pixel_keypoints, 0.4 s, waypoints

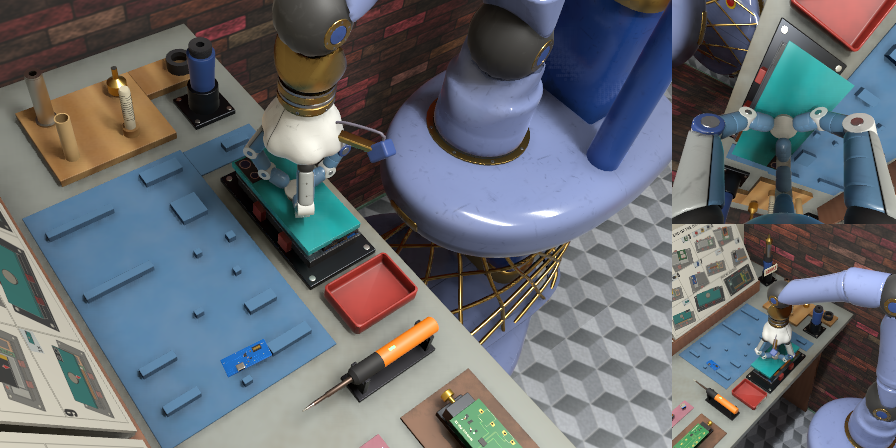R -46 -39 842, -10 60 79, -79 44 -43, 24, tips 0 -21 133, 17 9 133, -17 9 133. Camera 707, 10 -60 -79

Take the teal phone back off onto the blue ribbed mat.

R429394453439492455418509462t500504498i496496497m504497497
